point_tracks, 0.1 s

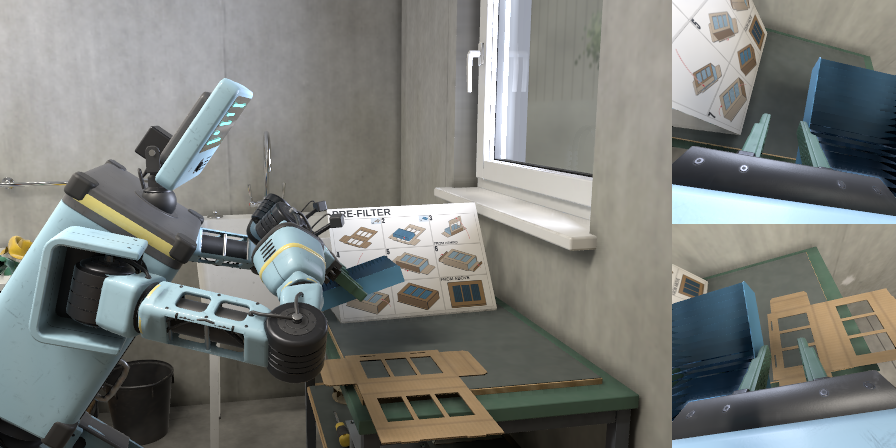R 44 135 1284, 74 63 22, 15 16 -97, 38. L 13 107 1465, 75 62 24, 16 17 -97, 38. Base. Camera 1294, -1 -98 -17
0: (312.2, 253.0, 1.257)
1: (354.0, 286.3, 1.312)
2: (359.4, 294.0, 1.255)
10: (301.1, 237.4, 1.437)
11: (343.0, 272.6, 1.437)
12: (338.6, 266.5, 1.493)
base: (0.000, 0.000, 0.000)

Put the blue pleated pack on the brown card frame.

0: (319.3, 255.9, 1.247)
1: (359.1, 290.8, 1.305)
2: (365.0, 299.5, 1.246)
10: (308.3, 239.3, 1.420)
11: (348.7, 277.3, 1.418)
12: (344.4, 270.5, 1.477)
